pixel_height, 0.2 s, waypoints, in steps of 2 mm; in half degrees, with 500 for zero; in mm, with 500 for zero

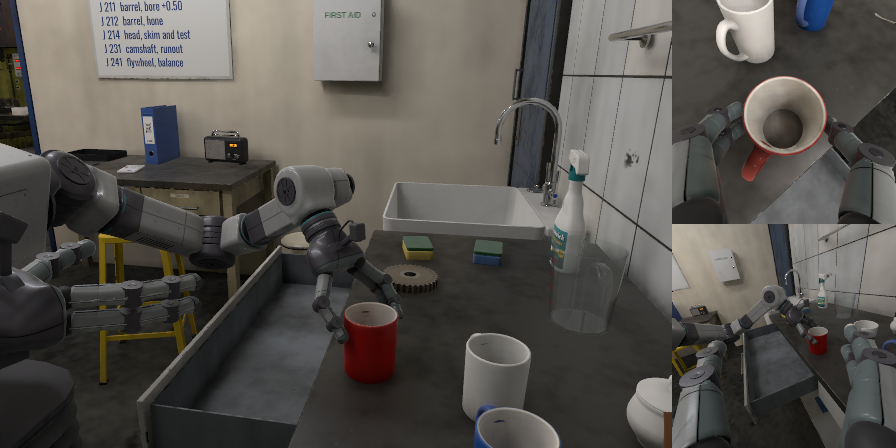R -199 185 451, 49 7 87, 86 12 -49, 126, tips 0 -75 146, 12 74 147, -12 74 147. L 47 354 670, 43 73 -53, -78 0 -63, 82, tips 0 49 146, 12 -51 147, -12 -50 147. Camera 1293, 0 29 96, 100 -1 0

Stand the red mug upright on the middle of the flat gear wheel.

R129270554500500500500 L367328465500500500503t500504500i500498500m500497500
